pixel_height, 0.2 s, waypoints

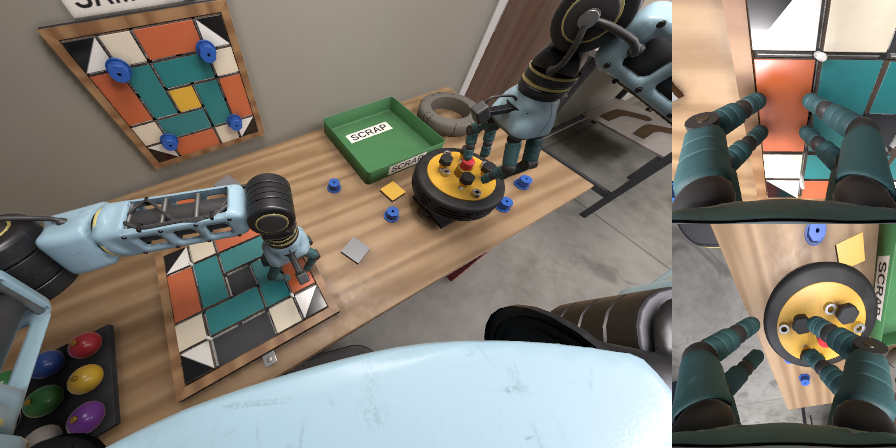R 277 312 332, -1 100 0, -25 -1 97, 42, tips 19 -29 131, 19 29 131, -19 29 131, -19 -29 131. L -94 496 209, 0 100 0, -88 0 -48, 32, tips 18 24 130, 19 -24 131, -19 -24 130, -19 24 131. Base. Head -14 57. Camera 532, 0 84 54, 100 0 0

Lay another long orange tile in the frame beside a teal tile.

R486162220500500500499t500500500i500500500m500500500r500499500 L291261049500500500511t500506501i500495501m500494501r500506501 B500500500 E501500
